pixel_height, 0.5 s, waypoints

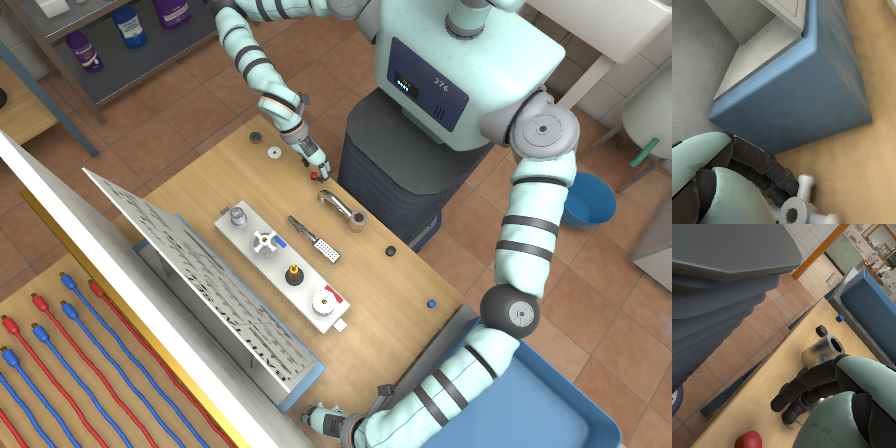R 18 841 487, 1 100 0, 74 -1 -68, 37, tips 12 15 104, 20 64 105, 5 64 105. L 49 867 -63, 0 100 0, 99 0 -14, 23, tips 12 -18 105, 20 -53 106, 5 -55 105. Base. Camera 881, 8 92 38, 100 -9 0

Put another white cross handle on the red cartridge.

R313169040500500500501t500500500i500500500m500500500 L332406064500498500483t502476493i499513496m500509496 B500500500
